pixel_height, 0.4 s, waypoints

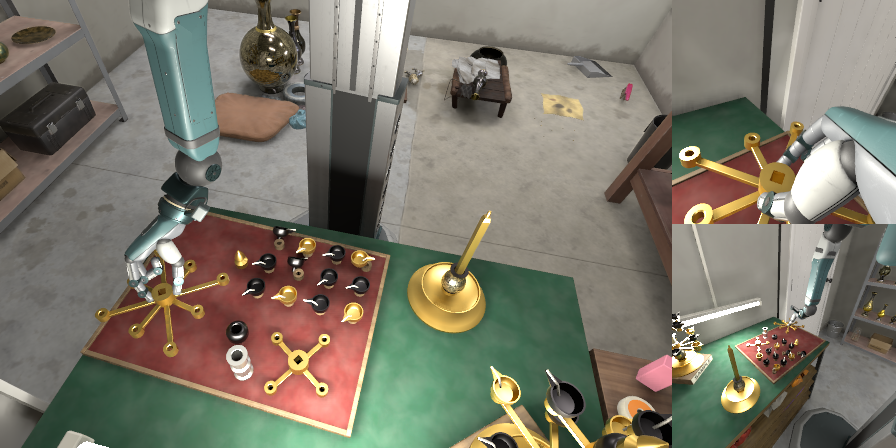R -288 607 339, 17 84 -52, -95 0 -31, 17, tips 15 25 124, 15 69 125, 7 45 63. Base. Camera 700, 3 77 64, 100 -3 0

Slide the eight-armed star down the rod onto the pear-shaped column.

R166287106500498500485t503526491i504473491m500500500 B500500500
